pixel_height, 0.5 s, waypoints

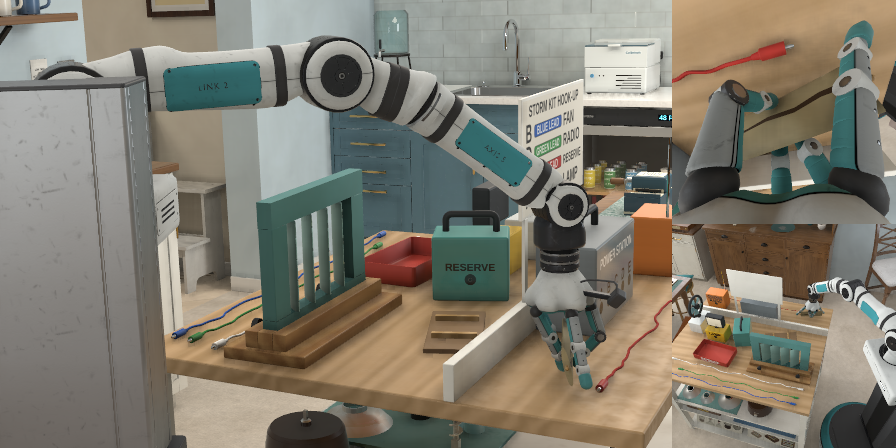R 326 585 1608, 1 100 0, -99 1 12, 11, tips 0 -25 143, 95 -31 143, 5 -5 147, -4 -7 146, -100 -33 140. Base. Camera 620, -1 21 98, 100 4 0

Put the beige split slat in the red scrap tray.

R573248223497511495514t500515492i505498496m479486484r520486483l500500500
